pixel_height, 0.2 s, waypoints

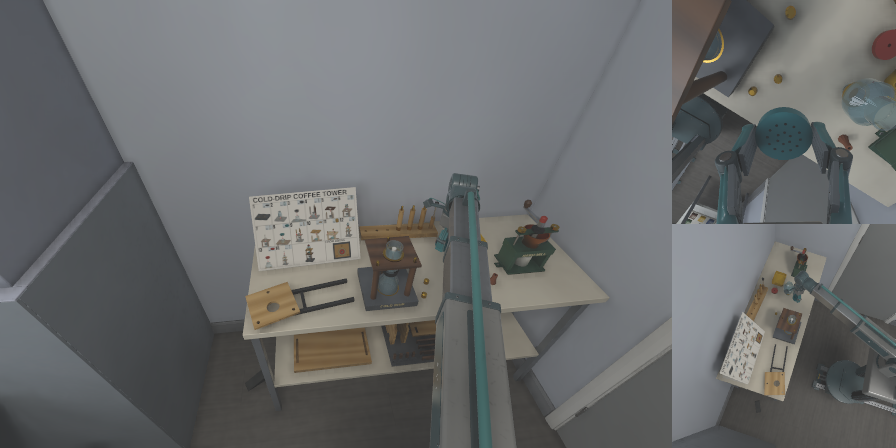R 372 704 747, 0 100 0, 69 0 72, 56. Camera 921, 0 64 77, 100 0 0

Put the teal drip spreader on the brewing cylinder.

R431234256500500500490
